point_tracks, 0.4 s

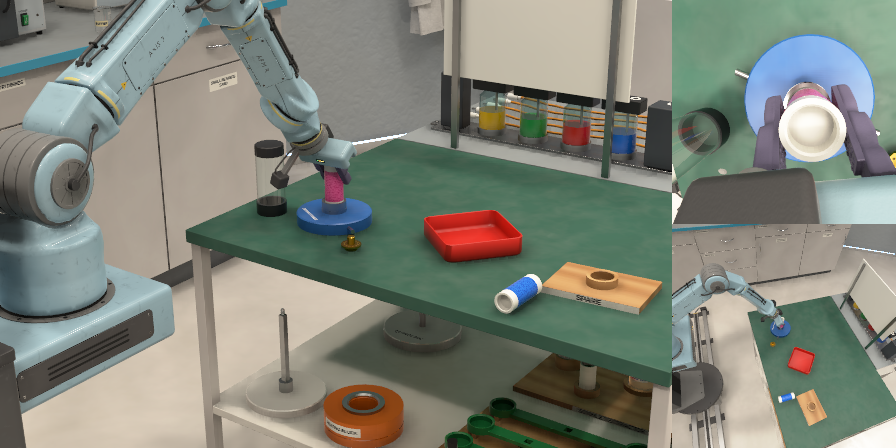R -15 -92 2063, 34 60 73, 82 19 -54, 33. Base. Camera 762, -2 -93 -37
0: (303.7, 129.9, 1.976)
1: (315.3, 170.5, 2.077)
2: (339.0, 175.2, 2.048)
base: (0.000, 0.000, 0.000)

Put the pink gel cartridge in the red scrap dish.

0: (303.6, 128.3, 1.974)
1: (322.6, 170.4, 2.067)
2: (331.6, 172.2, 2.056)
